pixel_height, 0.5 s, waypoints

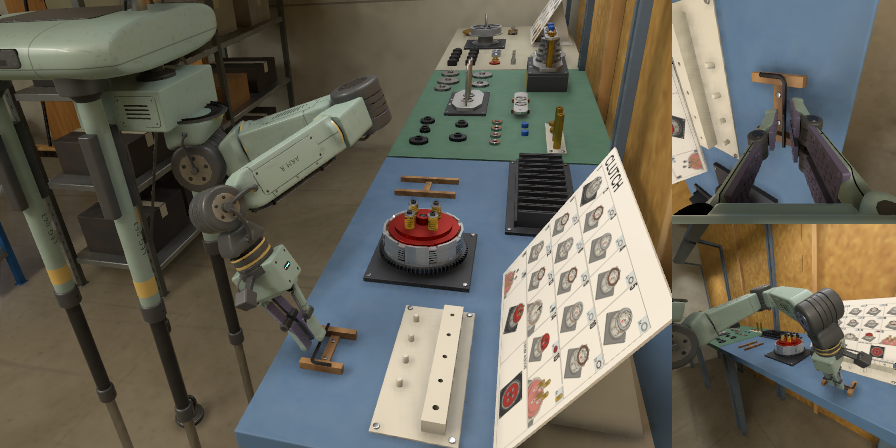R -87 566 668, 48 87 -14, -83 50 25, 13. Base. Camera 605, -4 49 87, 100 8 0

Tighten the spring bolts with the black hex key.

R314336028 B500500500
